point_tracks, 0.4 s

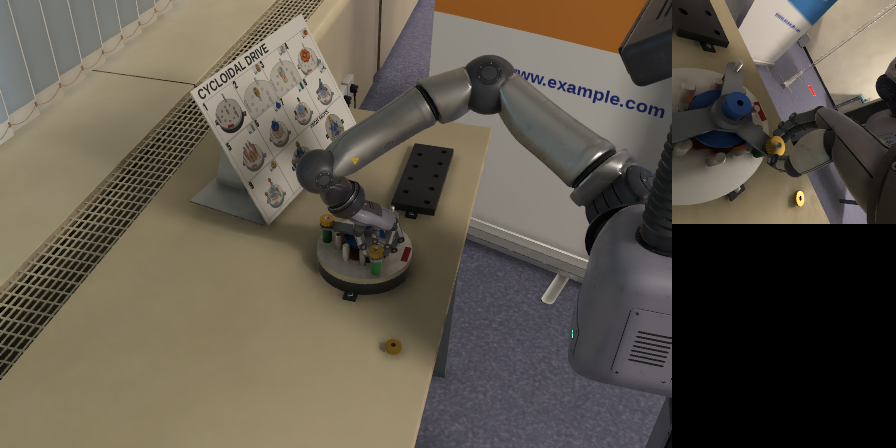R 69 43 1272, 1 79 61, 99 -7 8, 21, tips 9 22 104, 21 55 105, 6 57 105, -8 36 47. Base. Camera 903, 0 -79 -61
0: (376.9, 190.9, 1.199)
1: (363.3, 248.8, 1.271)
2: (386.9, 246.9, 1.274)
3: (0.009, 0.022, 0.104)
4: (0.021, 0.055, 0.105)
5: (0.006, 0.057, 0.105)
6: (-0.008, 0.036, 0.047)
base: (0.000, 0.000, 0.000)

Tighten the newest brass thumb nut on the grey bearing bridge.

0: (376.9, 191.0, 1.199)
1: (359.1, 249.2, 1.270)
2: (390.9, 246.8, 1.274)
3: (0.012, 0.015, 0.104)
4: (0.021, 0.062, 0.105)
5: (0.006, 0.062, 0.105)
6: (-0.008, 0.035, 0.051)
